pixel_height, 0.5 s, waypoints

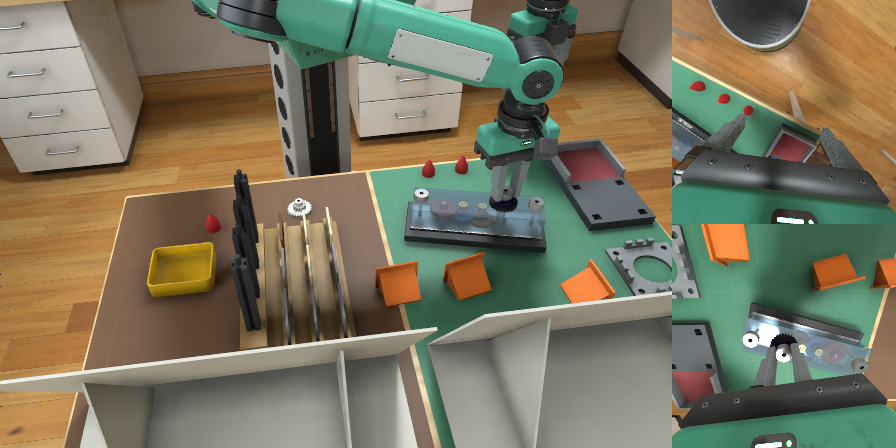R 245 580 687, 0 100 0, -96 0 -28, 21. L 339 520 944, 0 100 0, 90 0 43, 110. Camera 673, -3 68 73, 100 5 0

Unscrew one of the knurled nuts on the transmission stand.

R505189093500370500479 L530074153500500500500
